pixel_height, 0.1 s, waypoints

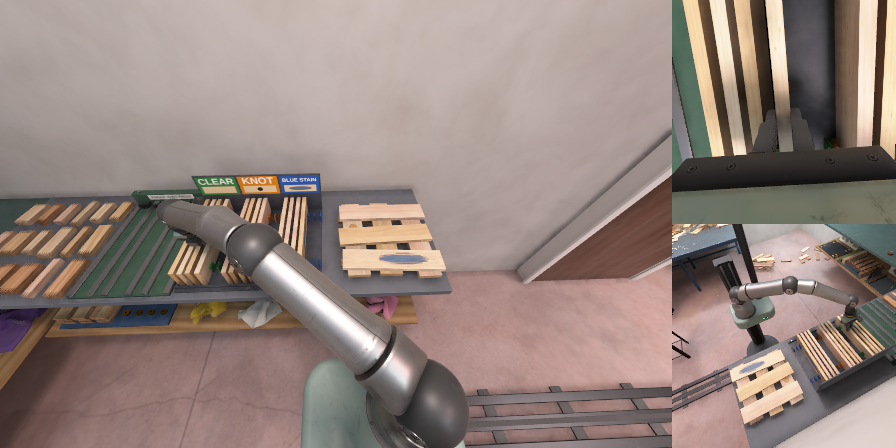R -457 656 499, -7 96 27, 100 6 4, 15. Base. Camera 739, 0 74 67, 100 0 0

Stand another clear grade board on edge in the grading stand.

R209242080500500501510 B500500500
